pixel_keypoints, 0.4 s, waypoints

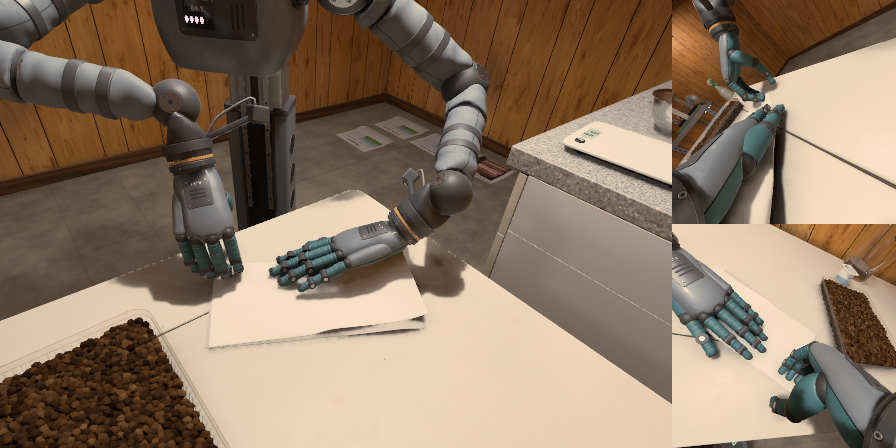R -155 44 618, 7 65 76, 25 72 -64, 33, tips 15 22 125, 21 72 125, 4 69 124, -12 70 121, -27 74 109. L 9 100 656, -24 85 47, 96 14 25, 35, tips 55 -104 74, 28 -149 90, 3 -159 95, -18 -147 95, -40 -124 85. Camera 1192, 6 -80 -60

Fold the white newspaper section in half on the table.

R372469511394525515397571511t500500500i500503500m499509505r499510503l500500500 L558498517548594514526591521t500500500i498511512m502512514r501503504l500499499
